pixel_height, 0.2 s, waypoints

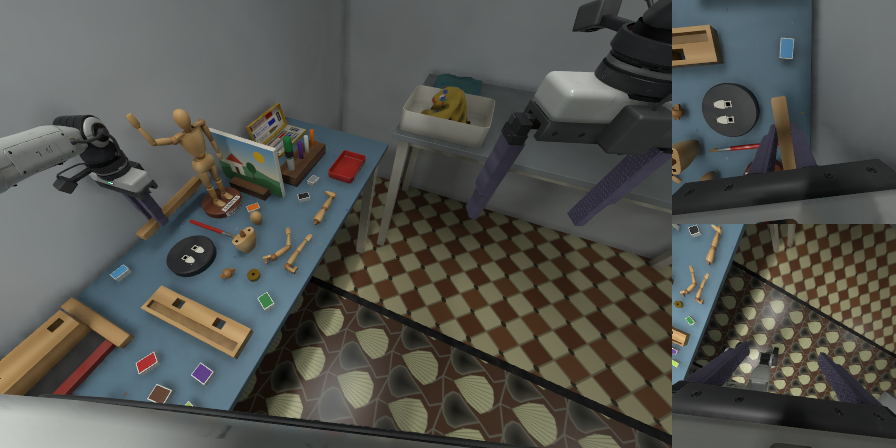R 261 264 238, 0 100 0, 100 0 -9, 128. L -478 531 449, 1 100 2, -94 0 34, 23. Base. Camera 607, 0 78 63, 100 0 0

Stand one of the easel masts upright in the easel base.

R526210343 L150210112508501496477 B500500499
